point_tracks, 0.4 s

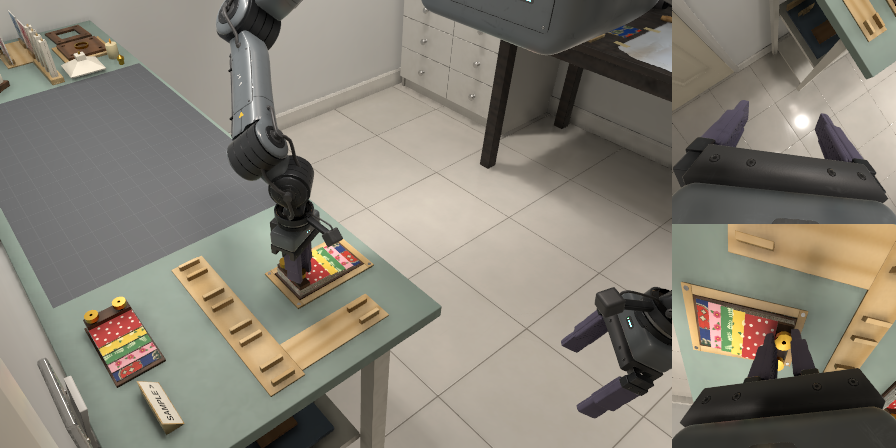R -70 88 1097, 2 76 65, -48 57 -66, 22. L 331 201 771, -46 65 60, 11 -63 77, 94. Base. Camera 830, -2 -77 -64
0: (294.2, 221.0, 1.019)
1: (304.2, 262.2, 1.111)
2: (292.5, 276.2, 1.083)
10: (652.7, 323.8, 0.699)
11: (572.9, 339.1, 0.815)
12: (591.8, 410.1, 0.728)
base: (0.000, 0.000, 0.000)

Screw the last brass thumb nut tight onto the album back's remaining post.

0: (294.3, 223.8, 1.023)
1: (303.1, 266.0, 1.112)
2: (293.9, 277.2, 1.090)
10: (653.1, 323.8, 0.699)
11: (573.2, 339.1, 0.815)
12: (592.2, 410.2, 0.728)
